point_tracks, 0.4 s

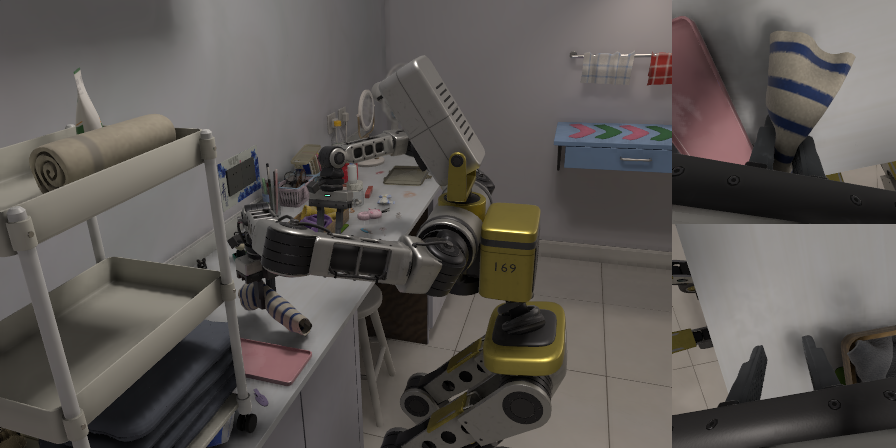R -18 25 1612, -4 99 15, -93 -10 36, 40. L -161 179 1347, 5 93 38, 78 -27 57, 17. Base. Camera 1492, -6 -93 -37
0: (330.2, 188.9, 1.593)
1: (338.5, 233.3, 1.601)
2: (318.4, 231.1, 1.622)
10: (260.4, 253.3, 1.302)
11: (272.0, 297.7, 1.357)
12: (258.6, 303.2, 1.336)
base: (0.000, 0.000, 0.000)

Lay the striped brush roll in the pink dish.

0: (330.2, 189.0, 1.593)
1: (338.6, 233.4, 1.601)
2: (318.4, 231.2, 1.622)
10: (247.1, 261.0, 1.270)
11: (257.7, 306.0, 1.326)
12: (247.6, 312.1, 1.303)
